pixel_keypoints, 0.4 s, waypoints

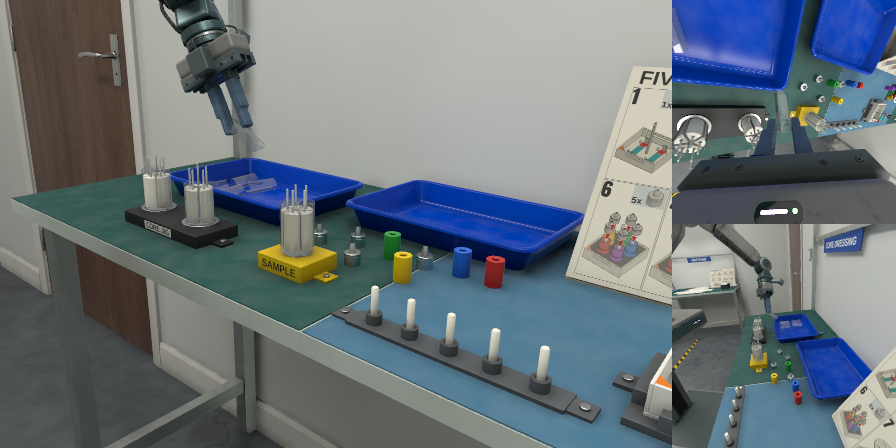R -151 -153 890, 35 94 -1, 83 -31 -46, 21. Base. Camera 304, 2 -95 -31

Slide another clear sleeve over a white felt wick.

R382247532365337459388331472 B500500500
